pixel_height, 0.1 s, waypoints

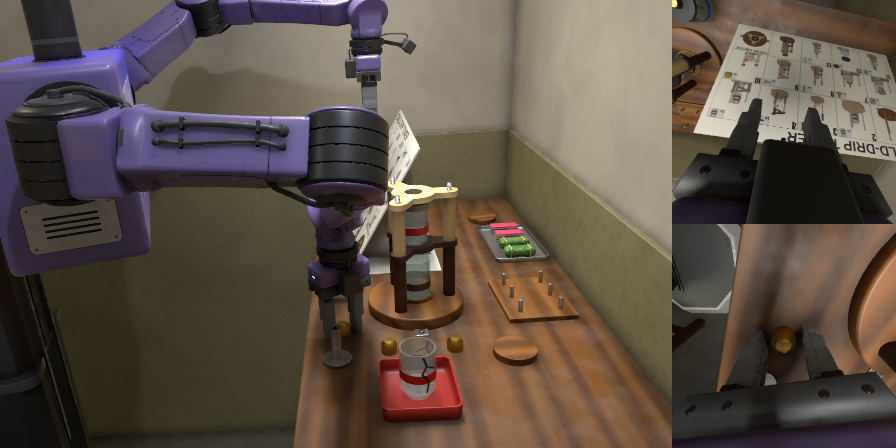R -24 524 879, -1 100 0, 88 0 48, 42. L 57 228 1232, 0 100 0, 2 0 100, 50. Camera 541, -2 36 93, 100 7 0

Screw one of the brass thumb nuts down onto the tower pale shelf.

R342325015500500500500 L369113312500500501500
